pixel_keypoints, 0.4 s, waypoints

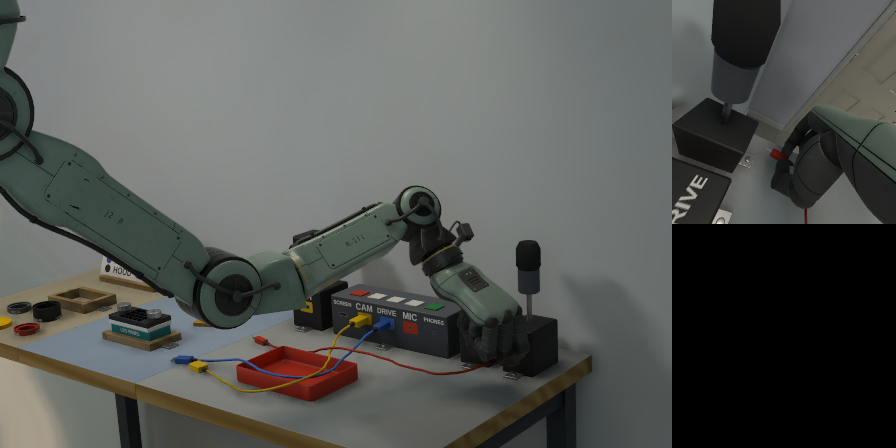R 242 214 1692, 13 95 29, 66 13 -74, 0, tips 24 42 129, 25 67 131, 8 54 76, -13 52 68. Base. Camera 649, -6 -97 -23

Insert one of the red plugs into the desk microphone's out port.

R656598508657704510670709508t502520489i504481487m500500500r500500500 B500500500
